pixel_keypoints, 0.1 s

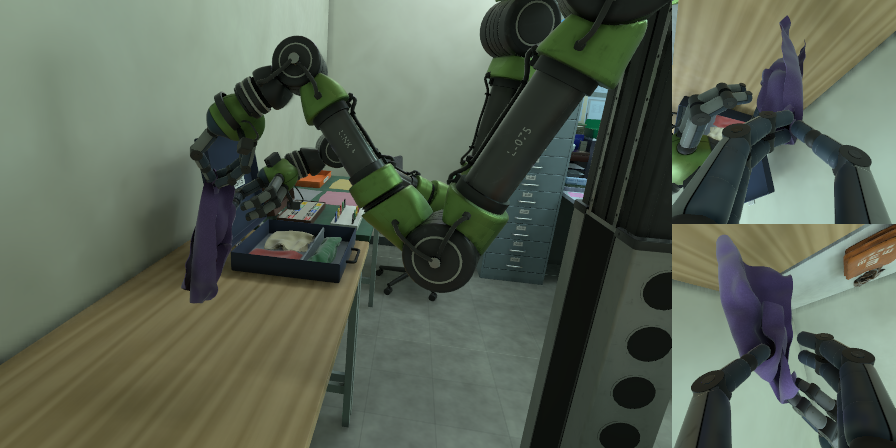R -177 -30 791, -53 60 -60, 79 9 -61, 30, tips 0 -24 145, 12 23 147, -12 23 146. L -201 -82 730, -38 72 57, -89 -12 -44, 0, tips 0 16 143, 12 1 145, -12 2 144. Base. Camera 1356, 5 -95 -31

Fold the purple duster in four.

R443426498394475500413477495t500499501i500500500m500499500 L401339500t500475487i500519489m500517489 B500500500
